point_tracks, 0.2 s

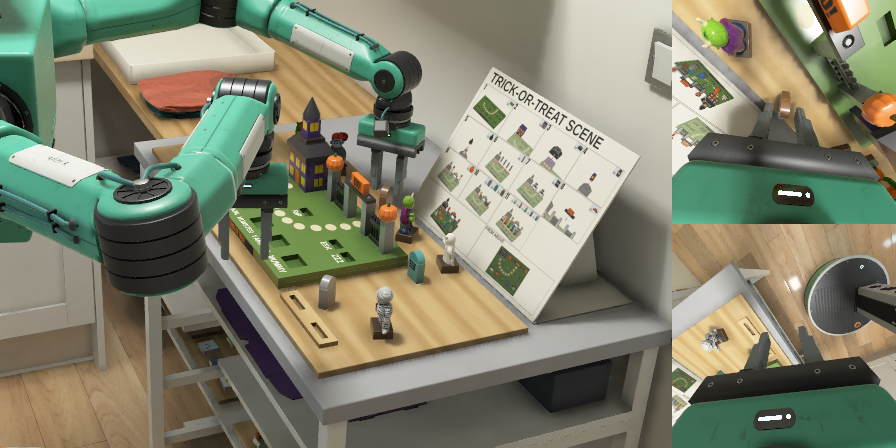R -124 34 1528, -4 89 46, -100 0 -9, 42. L 93 -70 2014, -5 89 45, -90 -24 37, 32. Base. Camera 1709, 5 -89 -45
0: (244.5, 167.8, 1.473)
1: (266.8, 248.0, 1.531)
2: (221.0, 248.0, 1.525)
10: (391.3, 121.8, 1.960)
11: (373.2, 180.6, 2.024)
12: (399.9, 187.2, 2.005)
base: (0.000, 0.000, 0.000)

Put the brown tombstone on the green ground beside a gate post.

0: (244.6, 168.0, 1.473)
1: (266.9, 248.1, 1.531)
2: (221.1, 248.2, 1.525)
10: (390.5, 129.2, 1.966)
11: (372.8, 187.7, 2.031)
12: (399.4, 194.2, 2.011)
